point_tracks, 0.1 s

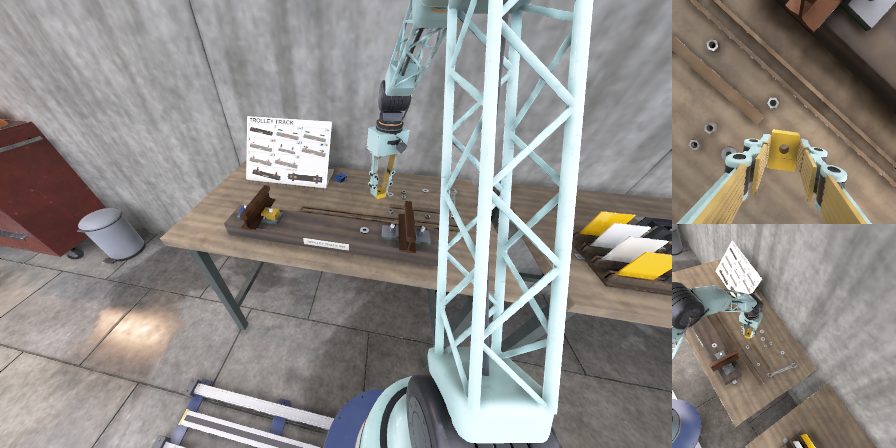R 181 -148 924, 0 74 68, -92 26 -29, 39. Base. Head -20 42. Camera 597, 0 -75 -66
0: (383.0, 160.1, 0.843)
1: (385.0, 185.5, 0.932)
2: (372.5, 188.7, 0.915)
base: (0.000, 0.000, 0.000)
head: (-0.344, 0.727)

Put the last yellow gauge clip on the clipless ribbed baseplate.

0: (385.7, 158.3, 0.802)
1: (387.4, 186.7, 0.883)
2: (375.0, 187.3, 0.880)
